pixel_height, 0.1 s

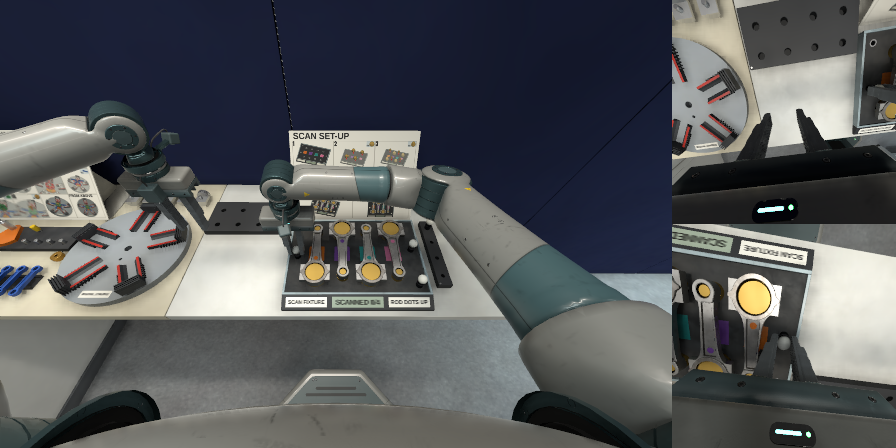R -118 562 370, 0 100 0, -100 0 0, 23. L -370 449 372, 0 100 0, 100 0 0, 46. Base. Head 0 50. Camera 602, 0 77 64, 100 0 0

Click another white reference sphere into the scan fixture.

R295249039500500500515 L192224153500500500500 B500500500 E499500
